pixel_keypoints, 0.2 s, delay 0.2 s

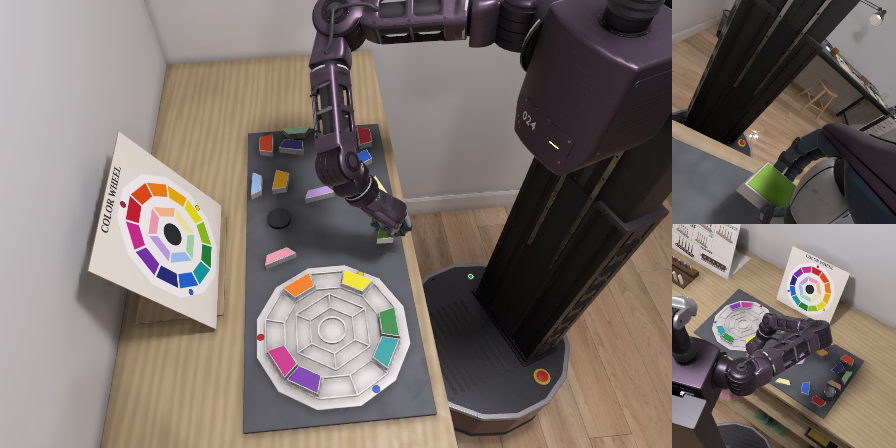R 104 8 1012, 2 59 81, 98 16 -14, 27, tips 13 19 104, 20 59 105, 5 59 105, -8 34 49, -18 33 45. Base. Camera 893, -2 -59 -81

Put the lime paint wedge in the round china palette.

R552472475543521482554536473t501511497i499494499m500494498r499501499l500500499 B500500500
